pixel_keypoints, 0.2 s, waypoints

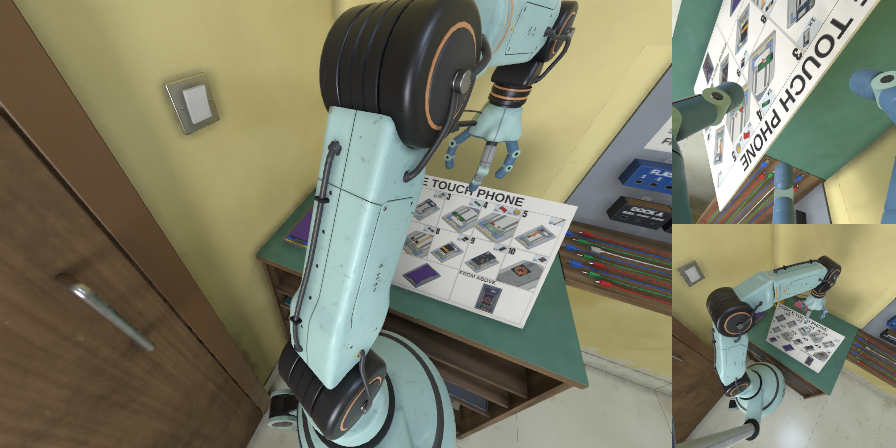R 304 -108 558, 0 73 68, 39 -63 68, 91, tips 0 -41 147, 52 30 147, -52 30 147. Base. Head -97 43. Camera 599, 0 -73 -68

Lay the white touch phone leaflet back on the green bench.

R667318459641428457642389471t500500499i500500501m500501500 B500500500
